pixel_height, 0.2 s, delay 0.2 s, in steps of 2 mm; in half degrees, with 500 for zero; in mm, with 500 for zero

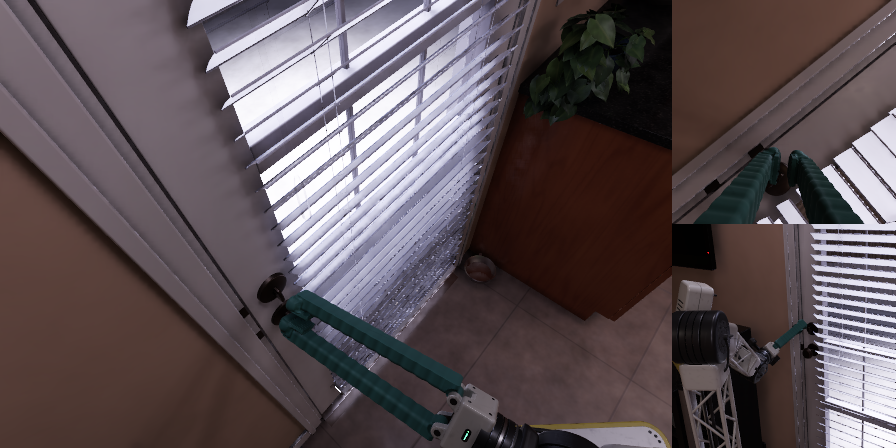R -118 584 250, -83 -2 56, 41 -70 59, 12. Camera 1630, -8 80 59, 99 10 0

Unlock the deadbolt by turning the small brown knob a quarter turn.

R325328533500489500540
